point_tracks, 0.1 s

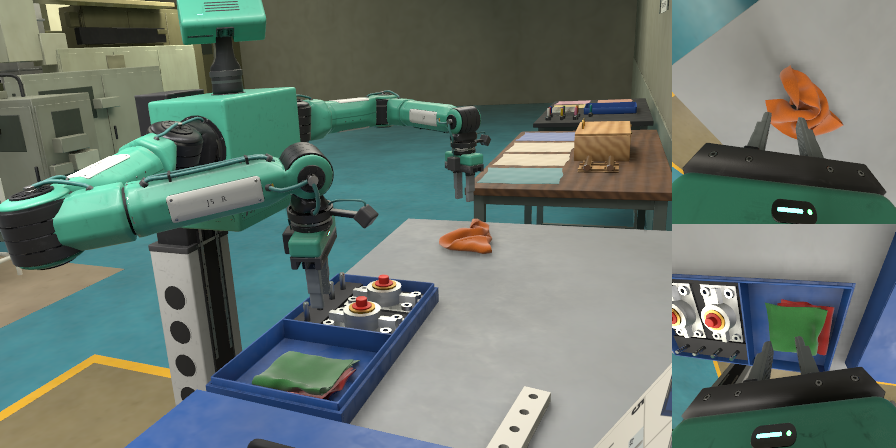R -25 111 954, 9 91 41, -21 42 -88, 33. L 356 -79 1656, 7 96 27, 45 21 -86, 37. Base. Camera 526, -7 -96 -27
0: (311.1, 224.3, 0.905)
1: (323.1, 283.9, 0.977)
2: (315.5, 301.1, 0.931)
10: (462.7, 151.9, 1.623)
11: (469.9, 196.5, 1.631)
12: (456.8, 193.0, 1.680)
base: (0.000, 0.000, 0.000)

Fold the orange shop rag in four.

0: (311.2, 224.3, 0.905)
1: (323.1, 283.9, 0.977)
2: (315.6, 301.1, 0.931)
10: (459.4, 155.5, 1.626)
11: (465.1, 200.2, 1.634)
12: (454.9, 196.3, 1.684)
